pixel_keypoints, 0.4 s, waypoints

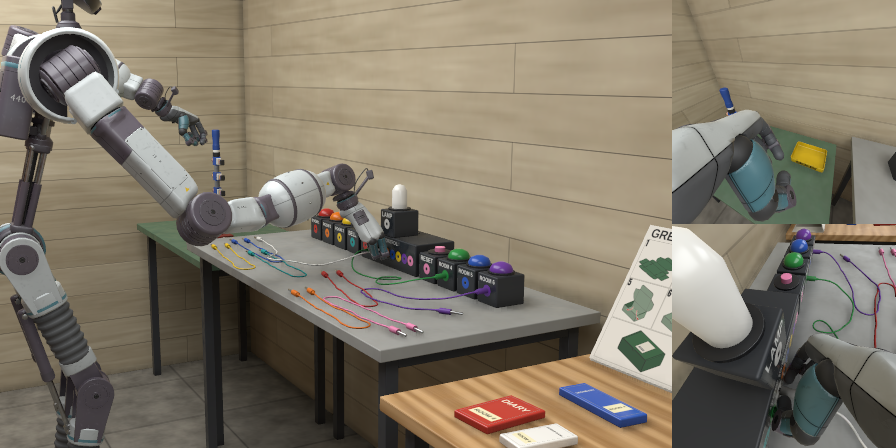R 122 83 2487, 24 69 68, 40 57 -72, 11, tips 24 36 133, 26 79 135, 9 55 88. L -488 -279 3030, 44 90 -2, -39 17 -91, 10, tips 25 -36 133, 26 -80 136, 8 -54 93. Base. Camera 553, -1 -98 -17

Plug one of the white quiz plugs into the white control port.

R505471479516515475519520476t500500500i500500500m500499505 L349338500t500500500i500500500m500500500
